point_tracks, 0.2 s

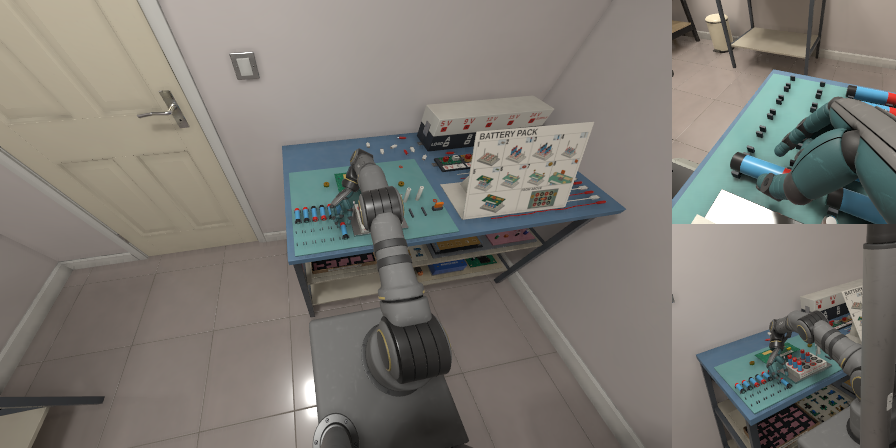R 26 -4 770, 23 95 20, -97 23 2, 12, tips 12 22 105, 12 57 106, 6 37 62. Base. Camera 652, 0 -61 -80
0: (334.5, 187.4, 0.746)
1: (347.1, 220.7, 0.769)
2: (337.9, 222.9, 0.770)
3: (0.012, 0.022, 0.105)
4: (0.012, 0.057, 0.106)
5: (0.006, 0.037, 0.062)
base: (0.000, 0.000, 0.000)

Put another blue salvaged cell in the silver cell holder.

0: (334.3, 190.1, 0.755)
1: (346.9, 223.0, 0.778)
2: (337.8, 225.1, 0.778)
5: (0.005, 0.037, 0.061)
